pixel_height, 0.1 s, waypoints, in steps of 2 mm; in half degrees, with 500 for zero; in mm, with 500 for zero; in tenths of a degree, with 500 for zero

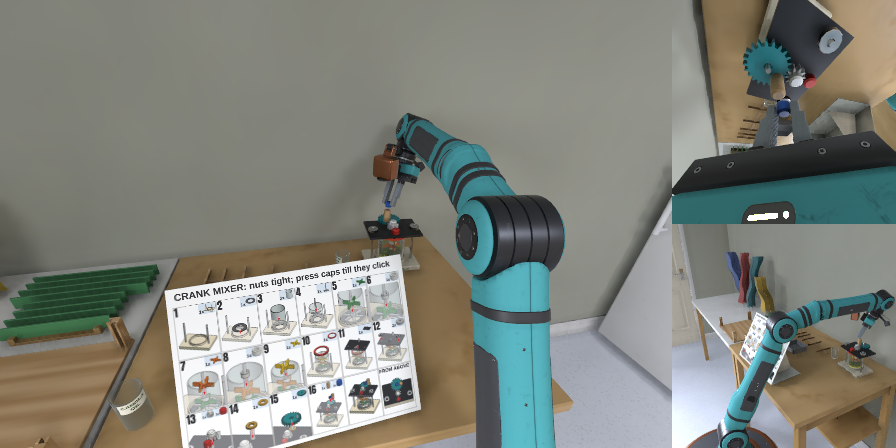R 165 380 869, -29 91 -31, 72 0 -69, 18. Base. Camera 1393, 0 47 88, 100 1 0

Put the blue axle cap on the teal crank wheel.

R390199502500493500482 B500500500
